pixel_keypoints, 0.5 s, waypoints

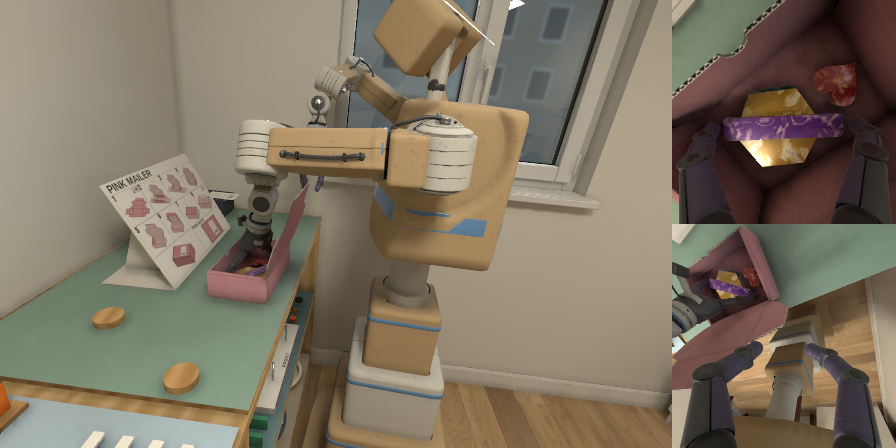R -74 -113 1022, -10 99 12, 49 -5 87, 49, tips 0 -33 146, 0 33 146. L -233 133 939, -25 83 50, 66 -23 71, 126, tips 0 83 141, 0 -82 142. Base. Camera 530, 8 -92 -37

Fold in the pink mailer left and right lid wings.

R478382500467441496482443504t500500500i500500500 L419482464435527470390552464t500500500i500500500 B500500500
